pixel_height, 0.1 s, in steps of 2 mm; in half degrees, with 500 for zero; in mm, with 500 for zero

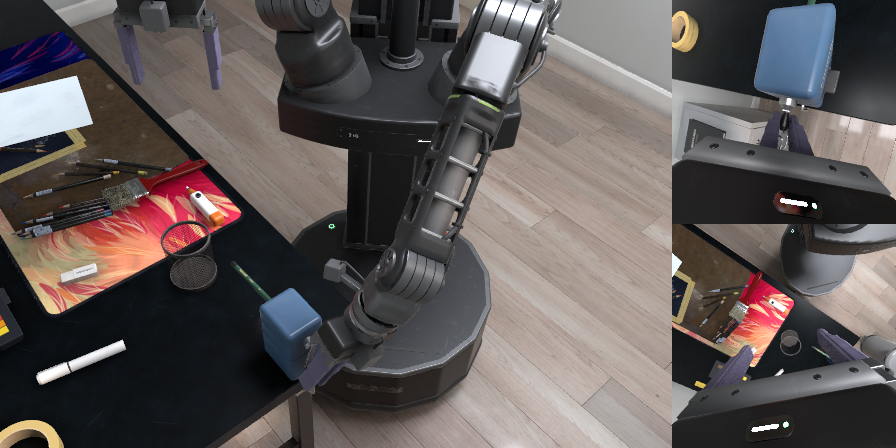R -241 562 849, 0 100 0, 99 0 -11, 110. L -30 857 504, -48 88 -5, 71 42 57, 15. Camera 1644, 0 72 69, 100 0 0

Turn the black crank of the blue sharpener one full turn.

R176076541500500500500 L305379399500500500485
